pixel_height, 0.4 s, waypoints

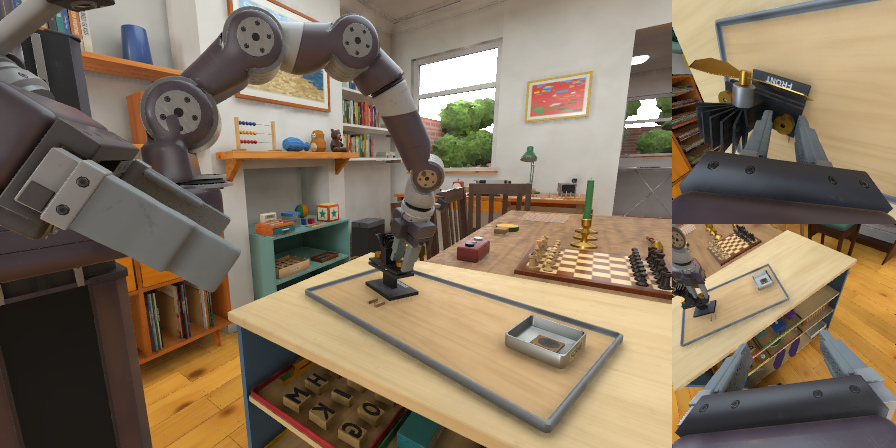R -92 49 221, 73 62 30, 36 3 -93, 94. L 150 228 729, -15 93 34, 40 37 -84, 34. Base. Camera 326, -1 18 98, 100 3 0

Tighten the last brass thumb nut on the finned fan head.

R208238277500500500500 L401260098515411468500 B500500500
